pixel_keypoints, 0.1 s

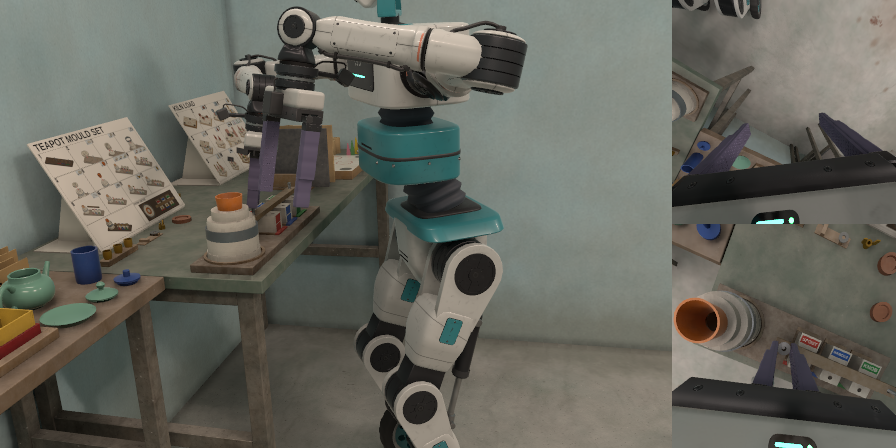R -192 -53 1574, -12 95 29, 1 -29 96, 22. L -87 -53 1111, -13 98 18, 49 22 -85, 128. Base. Camera 496, -6 -96 -29

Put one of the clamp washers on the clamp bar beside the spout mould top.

R421391501417468507418465494 L454341500 B500500500
